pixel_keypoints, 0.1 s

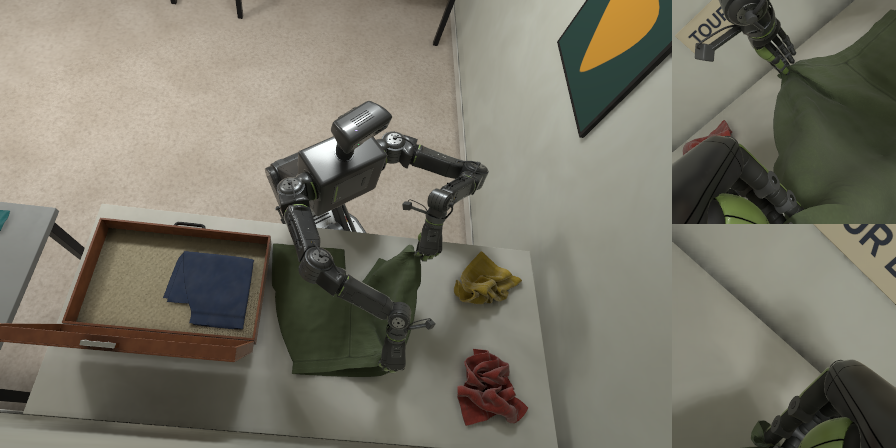R 187 456 1364, -11 44 89, 2 90 -44, 0, tips 15 36 125, 22 51 126, 3 49 125, -13 47 121, -28 49 110. L 289 101 1442, -11 43 90, 8 -89 44, 0, tips 14 -36 125, 22 -52 126, 3 -51 125, -12 -47 122, -28 -49 109. Base. Camera 1516, 10 -43 -90

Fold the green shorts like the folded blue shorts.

R565696508556699507556709507t505538480i497479490m502491495r500500500l500500500 L594525515584543513584547516t506461480i497522489m501510494r500500500l500499500 B500500500
